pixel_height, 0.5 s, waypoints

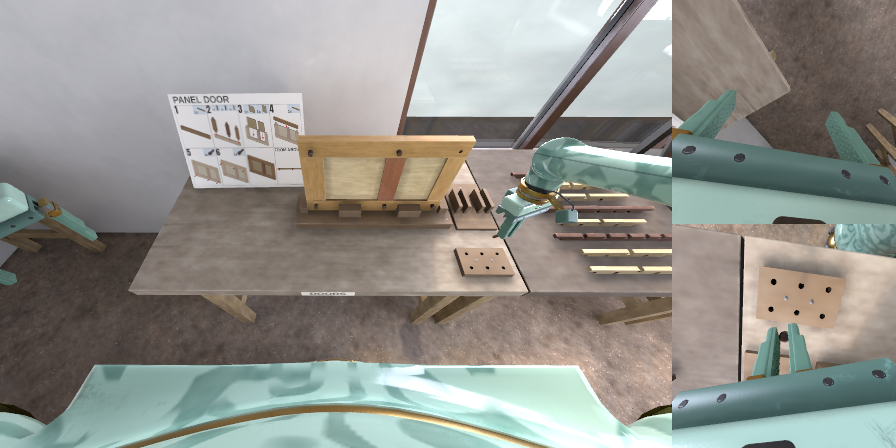R 447 500 322, 4 98 -18, -94 -2 -35, 12. L -496 349 181, 0 100 0, -71 1 -71, 108. Base. Head 0 55. Camera 612, 0 82 57, 100 0 0

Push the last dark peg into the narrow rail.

R494206183550529529488 L048253263 B500500500
